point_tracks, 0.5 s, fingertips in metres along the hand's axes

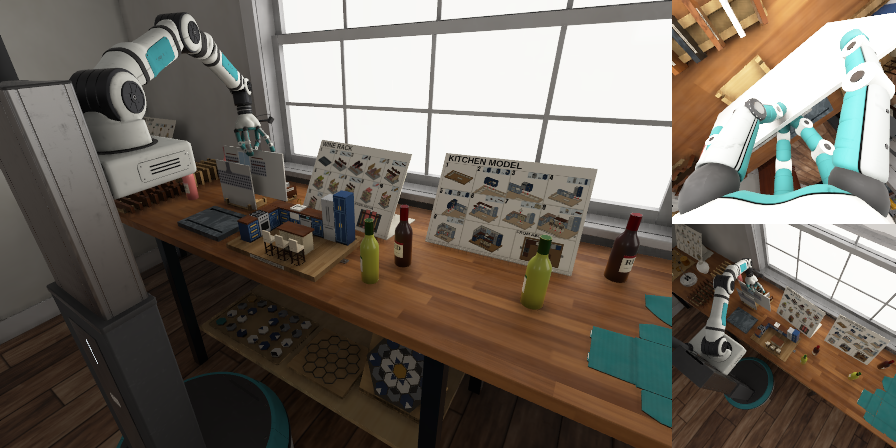R -342 -292 1475, 13 97 21, -59 24 -77, 2, tips 0 -8 146, 90 -29 145, 5 7 147, -6 7 147, -89 -29 145. Base. Camera 614, -6 -89 -45
0: (245.6, 120.9, 1.450)
1: (253.0, 151.0, 1.483)
2: (248.9, 151.5, 1.467)
3 thumb: (0.000, -0.008, 0.146)
4 index: (0.090, -0.029, 0.145)
5 middle: (0.005, 0.007, 0.147)
6 ring: (-0.006, 0.007, 0.147)
7 little: (-0.089, -0.029, 0.145)
base: (0.000, 0.000, 0.000)

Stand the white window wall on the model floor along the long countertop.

0: (245.7, 120.8, 1.450)
1: (254.4, 150.7, 1.488)
2: (247.7, 151.5, 1.461)
3 thumb: (0.000, 0.015, 0.128)
5 middle: (-0.010, -0.015, 0.128)
6 ring: (0.008, -0.011, 0.131)
base: (-0.001, -0.058, 0.000)
